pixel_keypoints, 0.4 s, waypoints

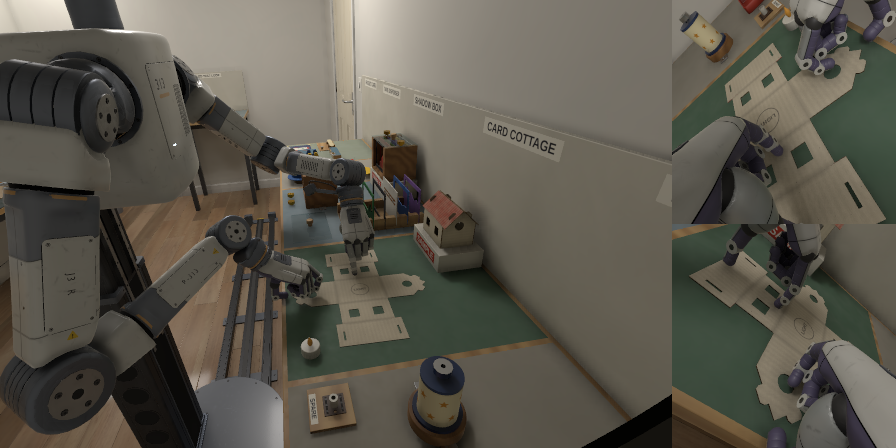R -85 168 765, 13 87 48, 98 -18 6, 27, tips 16 18 107, 17 76 107, 6 43 74, -10 40 66, -21 39 60. L 39 91 863, 5 85 52, -14 -51 85, 51, tips 15 -2 125, 15 -93 125, 6 -44 74, -10 -40 66, -22 -39 60. Base. Camera 504, -5 -88 -47

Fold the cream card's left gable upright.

R454543501452610501475604502t500500500i500500500m500500500r500500500l500500499 L513499506512544505516567515t500500500i500505501m500500500r500500500l500500500
